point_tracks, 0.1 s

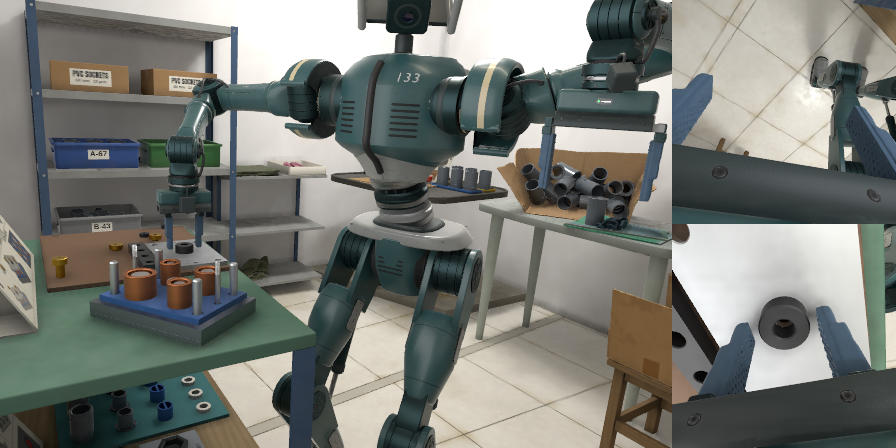R -345 42 1154, -6 97 22, 88 -5 47, 52. L 339 -51 670, -5 97 22, -83 -17 53, 110. Base. Camera 361, 5 -97 -22
0: (182.8, 189.3, 1.127)
1: (166.9, 242.6, 1.137)
2: (199.3, 240.3, 1.171)
10: (607.6, 90.4, 0.643)
11: (540.2, 178.2, 0.704)
12: (648.8, 190.8, 0.635)
base: (0.000, 0.000, 0.000)

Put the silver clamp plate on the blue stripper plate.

0: (183.1, 192.5, 1.128)
1: (176.5, 245.0, 1.148)
2: (190.9, 243.9, 1.163)
10: (607.7, 90.4, 0.643)
11: (540.3, 178.2, 0.704)
12: (648.9, 190.8, 0.635)
